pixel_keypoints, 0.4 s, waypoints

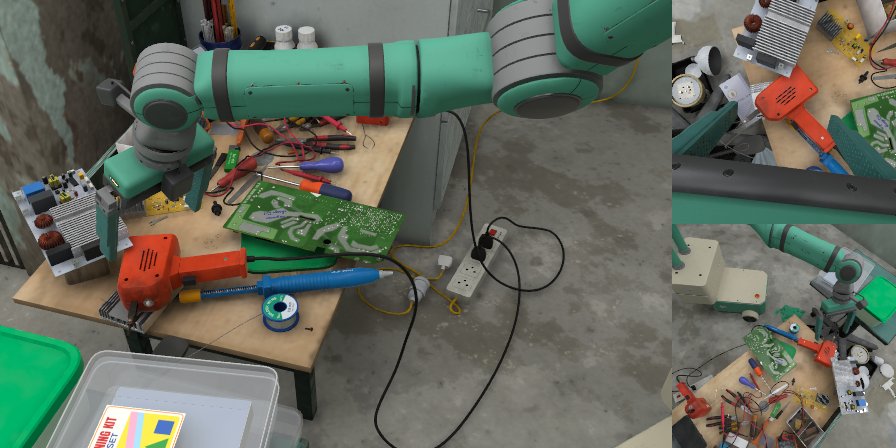R -250 1 990, -27 53 80, 69 -48 54, 128. Camera 817, -2 -76 -65

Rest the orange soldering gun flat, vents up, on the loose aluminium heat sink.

R323420498271537499360460499
